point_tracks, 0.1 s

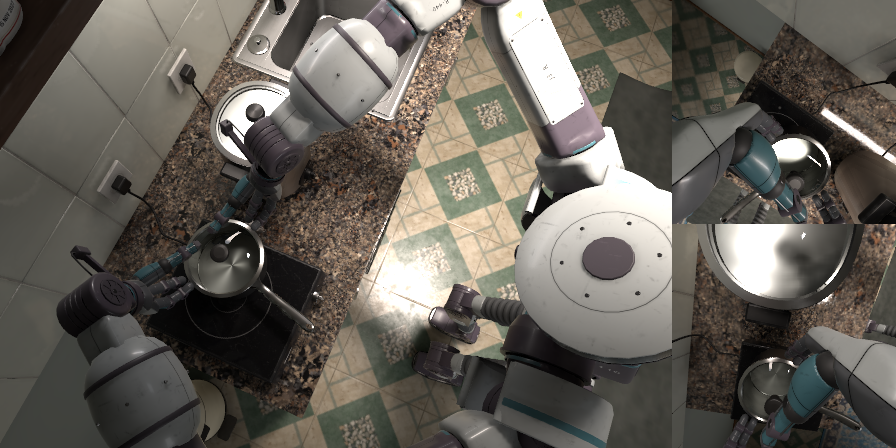R -215 -3 1037, -61 72 33, 37 -11 92, 119, tips 21 -14 152, 30 130 154, 6 126 154. L -310 91 1010, 60 -43 68, 38 -60 -71, 119, tips 21 14 152, 30 -130 153, 6 -126 154. Camera 2133, 0 -28 -96
0: (265.9, 179.1, 0.998)
1: (215.1, 225.2, 0.973)
2: (251.8, 218.0, 1.102)
3: (0.021, -0.014, 0.152)
4: (0.030, 0.130, 0.154)
5: (0.006, 0.126, 0.154)
10: (135.1, 297.1, 0.929)
11: (191.5, 247.9, 0.961)
12: (180.6, 283.5, 1.059)
13: (0.021, 0.014, 0.152)
14: (0.030, -0.130, 0.153)
15: (0.006, -0.126, 0.154)

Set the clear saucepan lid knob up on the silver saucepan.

0: (266.4, 180.3, 1.002)
1: (214.9, 225.2, 0.974)
2: (250.5, 219.7, 1.103)
5: (0.005, 0.124, 0.156)
10: (136.1, 297.4, 0.935)
11: (191.3, 247.8, 0.963)
12: (182.4, 282.5, 1.064)
14: (0.030, -0.131, 0.153)
15: (0.005, -0.125, 0.156)
